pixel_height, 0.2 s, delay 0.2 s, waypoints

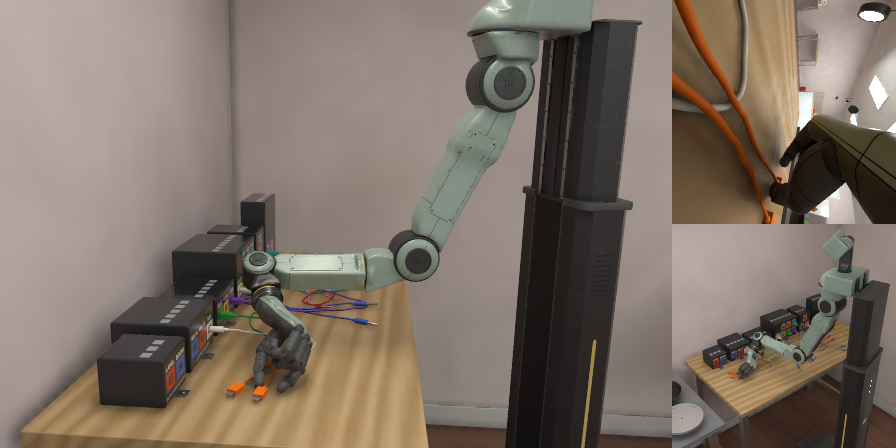R -113 508 991, -30 61 -73, 91 -4 -40, 15, tips 19 32 148, 20 80 150, 8 52 90, -13 49 80. Base. Camera 525, 0 20 98, 100 -1 0

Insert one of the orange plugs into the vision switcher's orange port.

R266380016500487500499t500500500i500500500m500499500r500500499 B500500500
